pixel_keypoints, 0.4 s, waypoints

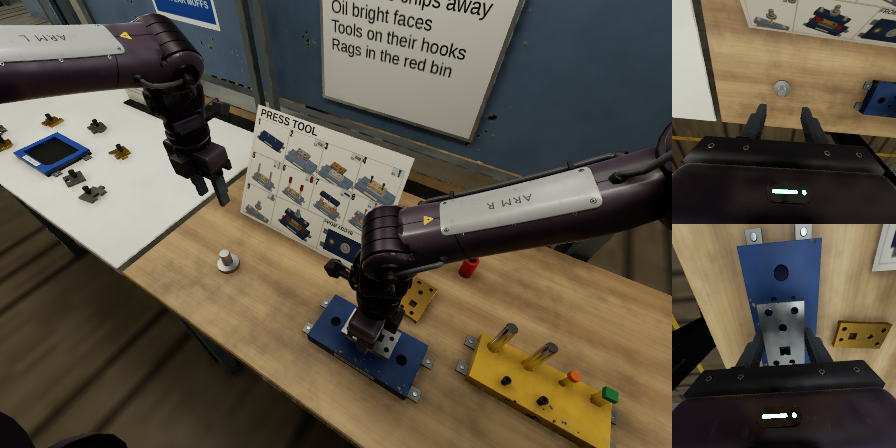R 66 206 603, 0 66 75, 52 -64 56, 56. L -250 -61 646, 0 66 75, 86 38 -33, 49. Base. Camera 667, 0 -66 -75

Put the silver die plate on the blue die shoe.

R538613508524679511539637502 L357379500 B500500500
